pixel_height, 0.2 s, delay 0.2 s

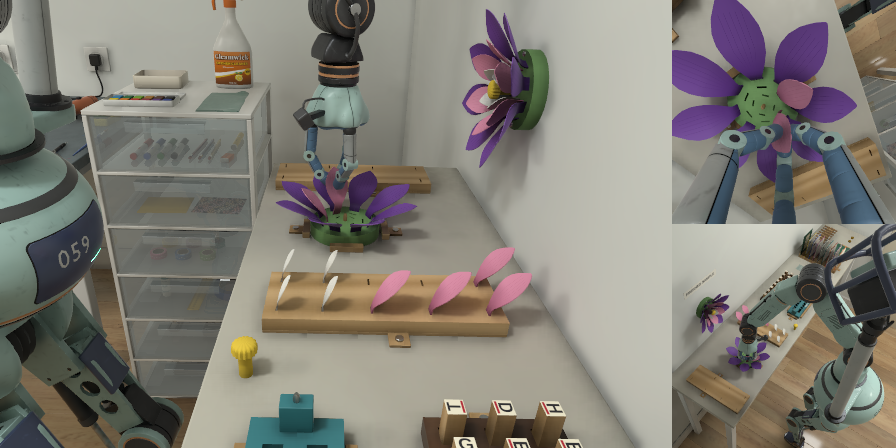R 6 287 746, 0 100 1, -47 -1 88, 2, tips 0 -10 146, 7 4 146, -7 4 146. Base. Camera 365, 1 44 90, 100 -3 0

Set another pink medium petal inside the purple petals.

R329179072500500500498t500502499i499499499m501499499
